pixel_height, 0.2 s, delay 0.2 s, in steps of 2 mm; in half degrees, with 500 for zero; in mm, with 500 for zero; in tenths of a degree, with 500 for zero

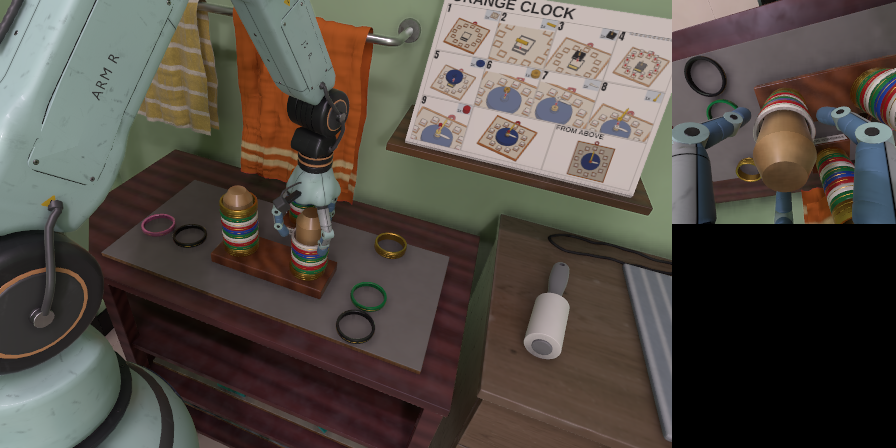R -6 516 627, 0 100 0, -44 0 90, 84, tips 0 -50 146, 43 24 146, -43 24 146. Base. Camera 1411, 5 62 79, 100 -8 0

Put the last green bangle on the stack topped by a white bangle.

R313217466500500500502t500499500i501500500m499500500
